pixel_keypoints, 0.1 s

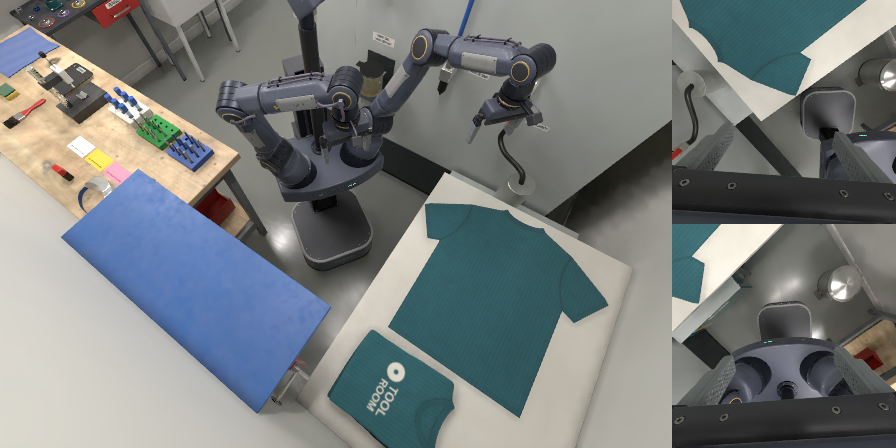R 29 -204 874, 3 42 91, -93 33 -12, 110. L 438 -255 876, 4 42 91, -97 22 -6, 110. Base. Camera 2055, -3 -42 -91

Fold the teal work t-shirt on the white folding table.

R509347500 L668320498626374499670363498 B511498518
